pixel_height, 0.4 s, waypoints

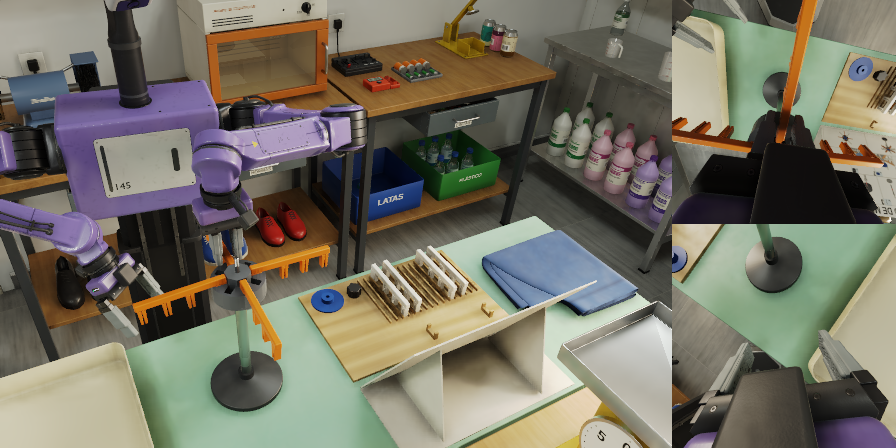R -361 876 847, 53 83 -17, -32 1 -95, 94. L -177 697 832, 0 100 0, 88 0 47, 26. Base. Camera 1006, 2 60 80, 100 -3 0

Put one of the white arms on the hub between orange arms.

R144312130 L228243330500500500498 B500500500
